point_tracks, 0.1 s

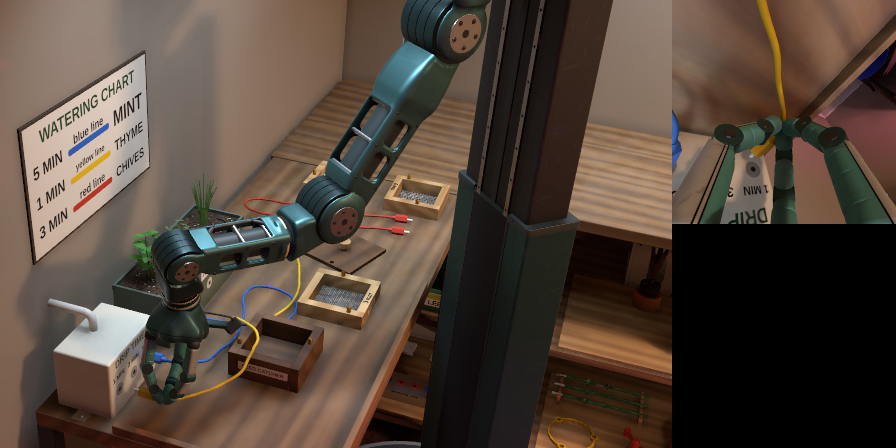R -268 268 1483, -19 98 10, -12 8 -99, 0, tips 0 -11 153, 5 3 152, -5 3 154. Base. Camera 1042, 6 -86 -50
0: (177.9, 319.4, 1.471)
1: (166.9, 391.3, 1.493)
2: (163.1, 394.6, 1.473)
3: (0.000, -0.011, 0.153)
4: (0.005, 0.003, 0.152)
5: (-0.005, 0.003, 0.154)
base: (0.000, 0.000, 0.000)

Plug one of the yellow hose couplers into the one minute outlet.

0: (170.7, 321.2, 1.467)
1: (165.4, 391.4, 1.502)
2: (156.4, 399.2, 1.458)
3: (0.000, 0.014, 0.139)
4: (-0.020, -0.012, 0.131)
5: (0.023, -0.013, 0.130)
